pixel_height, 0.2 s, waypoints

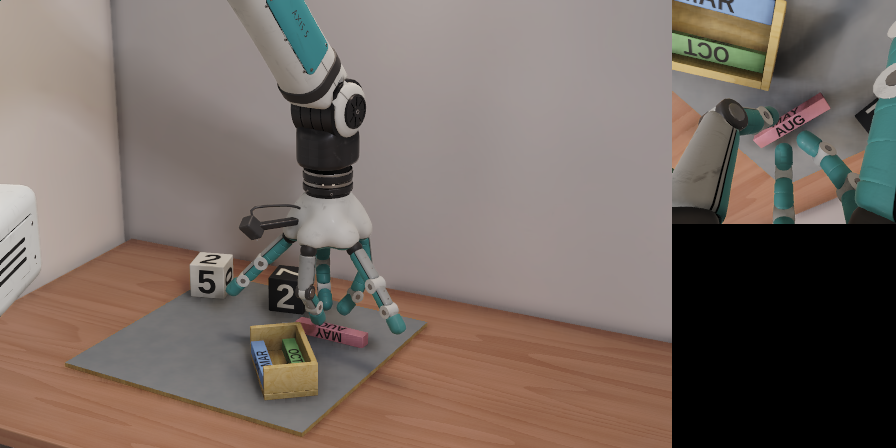R -7 564 1259, 0 100 0, 48 0 88, 26, tips 0 -21 147, 113 -37 129, 12 17 146, -13 17 147, -113 -37 129. Base. Camera 618, 0 34 94, 100 -1 0

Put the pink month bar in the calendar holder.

R326311046500500500499t500500500i500500501m500500500r500500500l500501500 B500500500
